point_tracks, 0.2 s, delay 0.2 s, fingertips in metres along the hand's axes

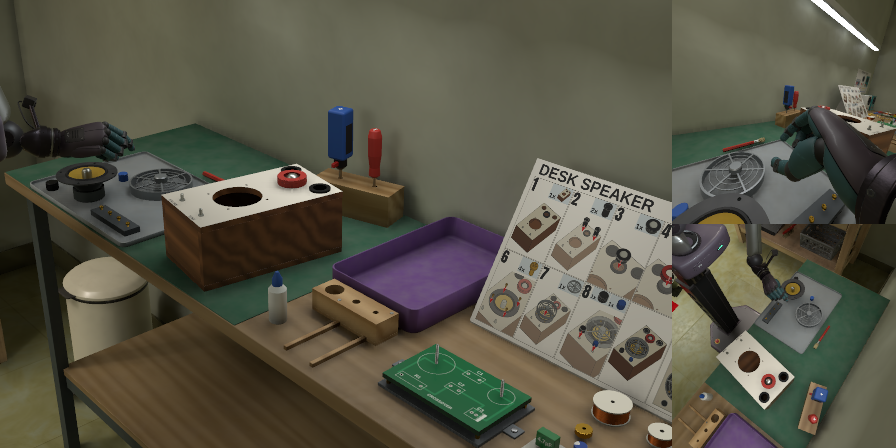R -452 -153 1914, 53 35 77, 83 -41 -38, 17, tips 15 24 124, 15 69 126, 6 43 74, -10 40 66, -22 39 60. Base. Camera 821, 1 -90 -43
0: (77.9, 125.6, 1.821)
1: (113.9, 154.3, 1.921)
2: (126.8, 146.7, 1.907)
3 thumb: (0.015, 0.024, 0.124)
4 index: (0.015, 0.069, 0.126)
5 middle: (0.006, 0.043, 0.074)
6 ring: (-0.010, 0.040, 0.066)
7 little: (-0.022, 0.039, 0.060)
base: (0.000, 0.000, 0.000)

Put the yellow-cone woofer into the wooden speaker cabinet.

0: (68.7, 118.8, 1.841)
1: (89.6, 152.9, 1.945)
2: (105.0, 149.9, 1.938)
3 thumb: (0.015, 0.025, 0.125)
4 index: (0.016, 0.069, 0.126)
7 little: (-0.021, 0.039, 0.060)
